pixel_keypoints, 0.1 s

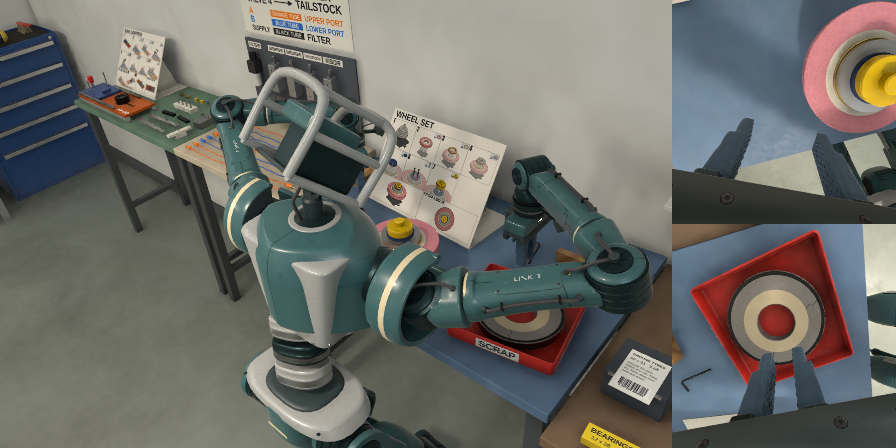R 404 69 1197, 12 80 58, -71 48 -51, 18. L 58 -105 1502, 14 82 56, 27 51 -82, 60. Base. Camera 1007, -13 -81 -57

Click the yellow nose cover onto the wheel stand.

R691478500691540500682554500 L502375522512445522504424521
